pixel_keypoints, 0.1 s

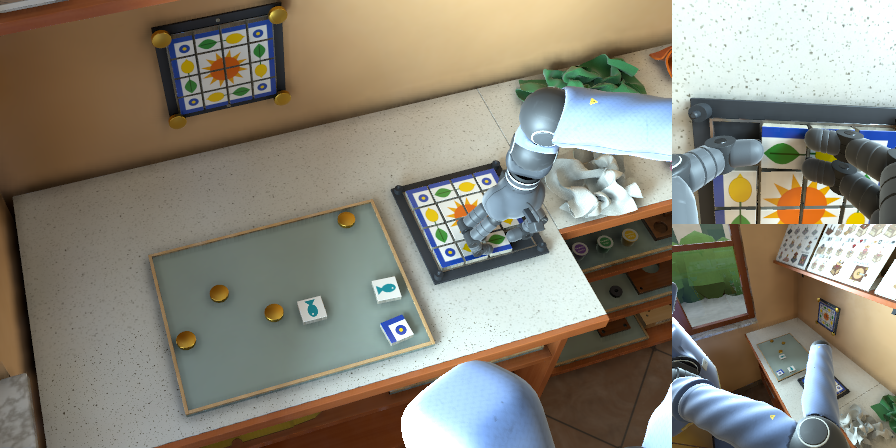R 301 34 1632, -8 60 80, -95 20 -25, 36, tips 0 -30 159, 15 28 160, -15 28 160. Base. Camera 1358, 1 -59 -81

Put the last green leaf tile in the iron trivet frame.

R672464492672519493642529492t500497500i500503500m500503500 B500500500
